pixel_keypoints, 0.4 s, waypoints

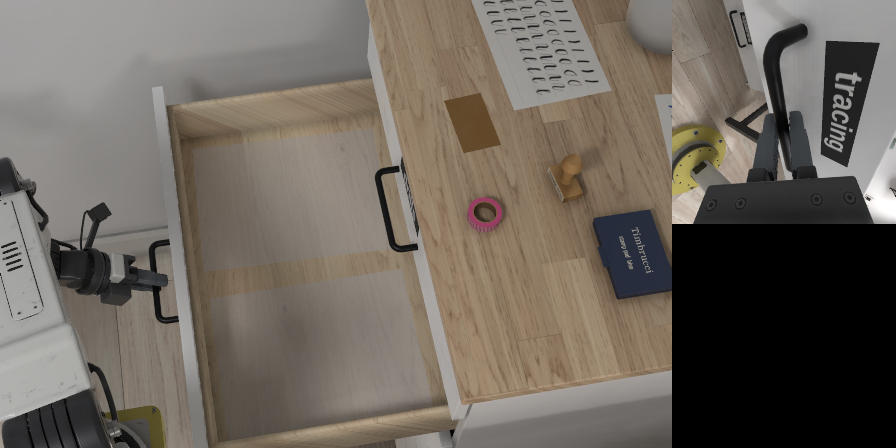R -273 89 1612, 77 18 62, 62 -46 -64, 10. Camera 1517, 1 -46 -89

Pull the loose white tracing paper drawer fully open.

R245569499309596504325577497
